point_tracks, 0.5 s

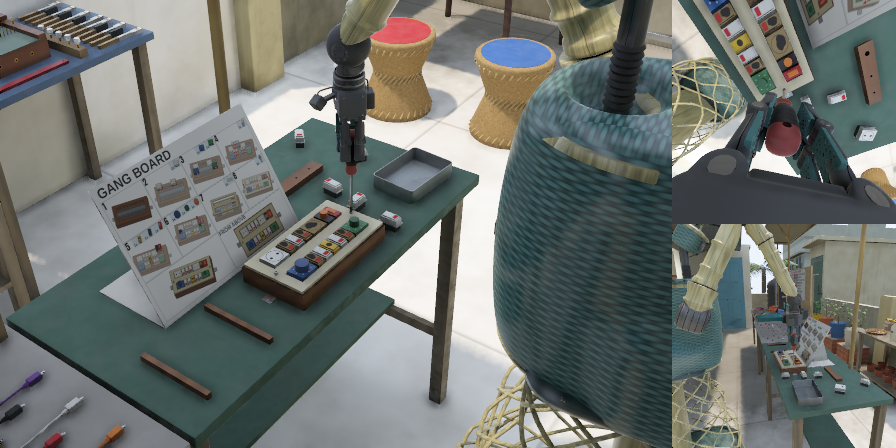R 30 -159 1735, 3 81 59, -17 -58 80, 30. Base. Camera 1905, -2 -81 -59
0: (348.5, 95.3, 1.664)
1: (351.7, 153.0, 1.715)
2: (347.2, 140.8, 1.755)
base: (0.000, 0.000, 0.000)

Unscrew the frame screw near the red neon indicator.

0: (348.9, 95.9, 1.669)
1: (354.3, 148.1, 1.736)
2: (345.0, 146.9, 1.741)
